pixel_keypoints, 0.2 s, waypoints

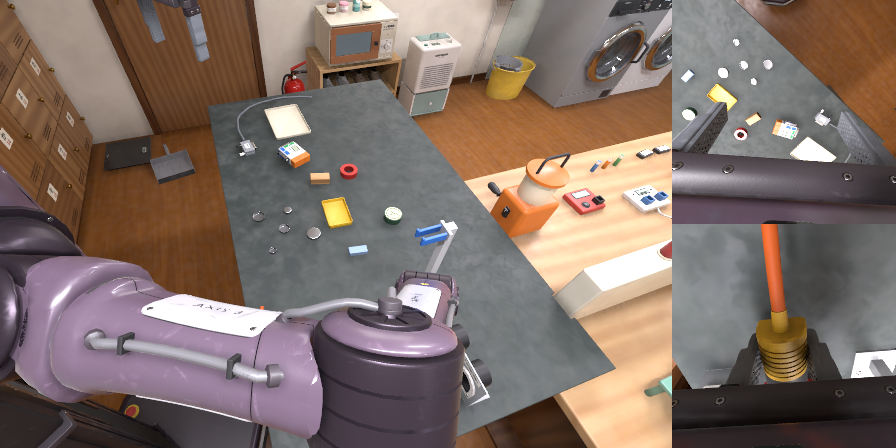R 163 272 715, 11 59 80, -32 -74 59, 39. L -281 -323 612, -3 63 78, -82 -46 34, 110. Base. Camera 771, 3 -63 -78

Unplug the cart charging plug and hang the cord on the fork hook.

R575665491577711496566677488 L316123499319215499367245499 B500500500
